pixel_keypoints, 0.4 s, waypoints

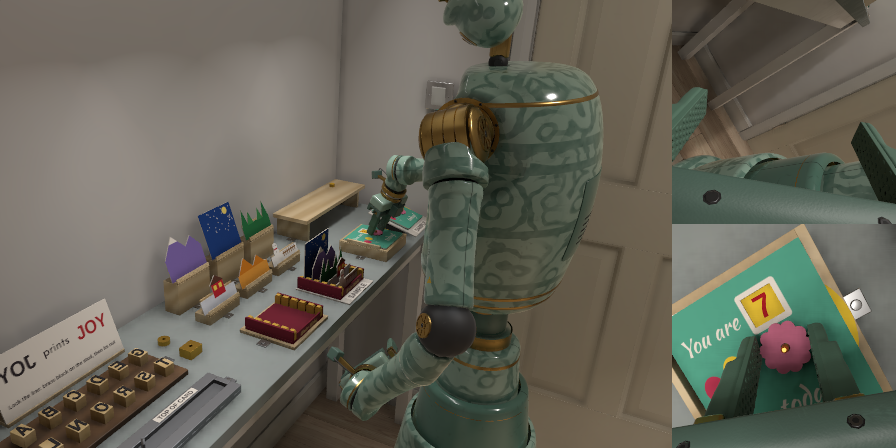R 116 13 1750, -30 76 58, 69 -24 68, 36. L 78 305 1372, 12 -12 99, 79 -59 -17, 110. Base. Camera 1508, 4 -93 -37

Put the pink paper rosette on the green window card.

R554457501532511498546502503 L530728500 B500500500
